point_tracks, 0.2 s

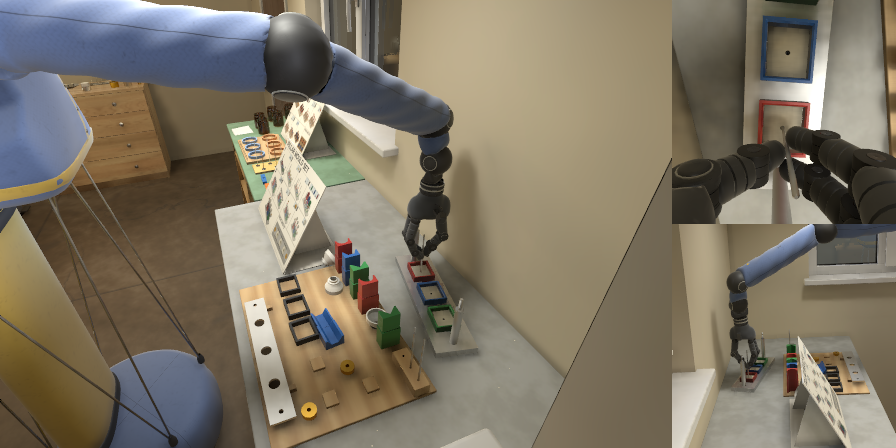R 241 72 1034, 0 87 50, -99 6 -11, 0, tips 0 -10 177, 15 11 178, -15 7 178. Base. Camera 1471, -4 -84 -54
0: (427.3, 210.6, 0.974)
1: (425.2, 248.5, 1.035)
2: (418.2, 249.0, 1.032)
3: (0.000, -0.010, 0.177)
4: (0.015, 0.011, 0.178)
5: (-0.015, 0.007, 0.178)
base: (0.000, 0.000, 0.000)

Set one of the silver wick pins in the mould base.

0: (427.3, 210.6, 0.973)
1: (426.5, 248.4, 1.035)
2: (416.9, 249.1, 1.032)
3: (0.000, -0.017, 0.177)
4: (0.015, 0.017, 0.178)
5: (-0.015, 0.015, 0.178)
